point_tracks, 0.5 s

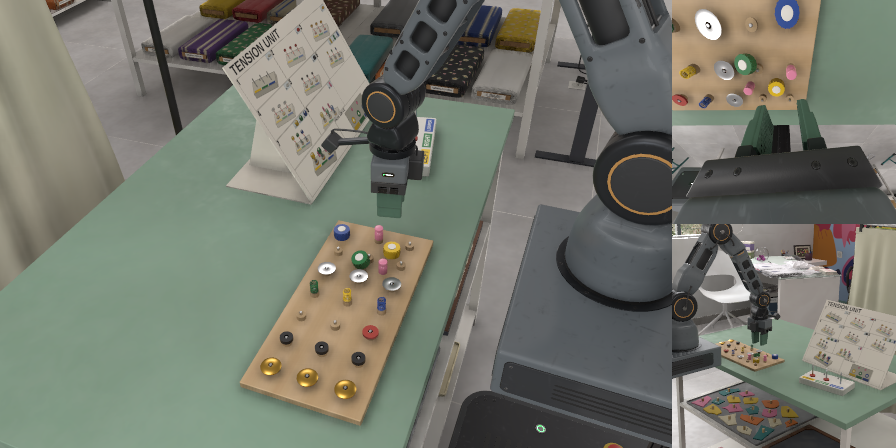R 89 -36 967, 4 77 64, 19 -63 75, 33. Base. Camera 701, -4 -77 -63
0: (391.7, 137.2, 0.891)
1: (388.0, 210.8, 0.948)
2: (392.0, 191.3, 0.987)
base: (0.000, 0.000, 0.000)

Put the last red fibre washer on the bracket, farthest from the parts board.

0: (378.1, 195.7, 0.805)
1: (374.8, 273.0, 0.861)
2: (379.7, 249.1, 0.901)
